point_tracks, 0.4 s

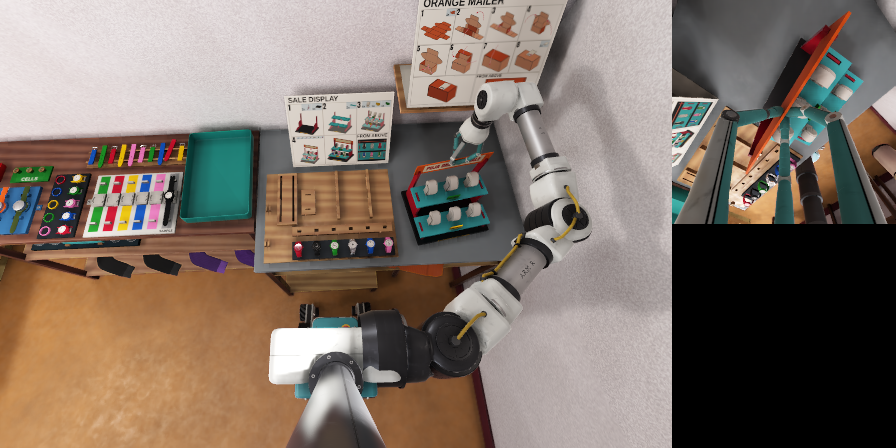R 417 -220 1067, 1 37 93, 21 91 -36, 0, tips 0 -7 200, 4 4 199, -5 4 199. Base. Camera 1155, -1 -36 -93
0: (468.1, 138.4, 0.956)
1: (453.4, 157.6, 1.071)
2: (455.4, 162.4, 1.063)
3: (0.000, -0.007, 0.200)
4: (0.004, 0.004, 0.199)
5: (-0.005, 0.004, 0.199)
base: (0.000, 0.000, 0.000)

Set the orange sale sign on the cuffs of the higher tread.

0: (467.4, 139.3, 0.958)
1: (452.3, 157.2, 1.075)
2: (455.3, 164.2, 1.065)
3: (0.000, 0.008, 0.194)
4: (-0.012, -0.007, 0.191)
5: (0.011, -0.006, 0.191)
